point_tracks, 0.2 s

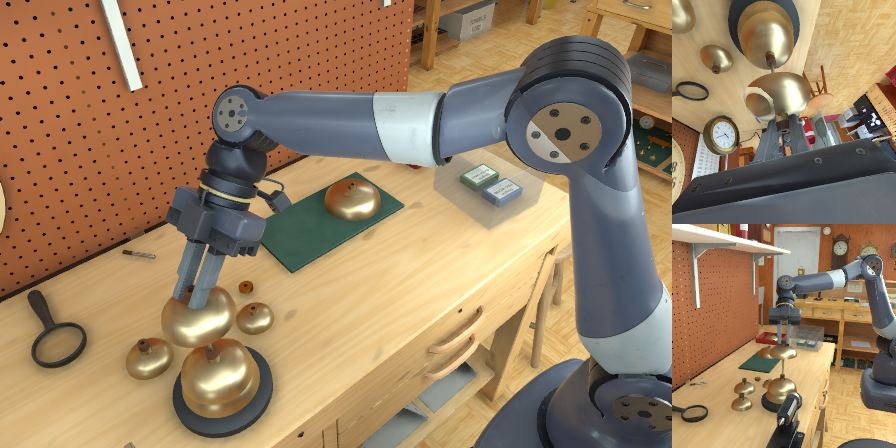R -178 86 624, -35 93 14, 83 37 -42, 17. Base. Camera 715, -2 -74 -67
0: (221.4, 201.6, 0.608)
1: (179.6, 286.3, 0.632)
2: (200.9, 299.3, 0.617)
base: (0.000, 0.000, 0.000)

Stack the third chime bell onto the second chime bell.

0: (221.6, 202.3, 0.610)
1: (184.5, 289.6, 0.631)
2: (196.1, 296.6, 0.622)
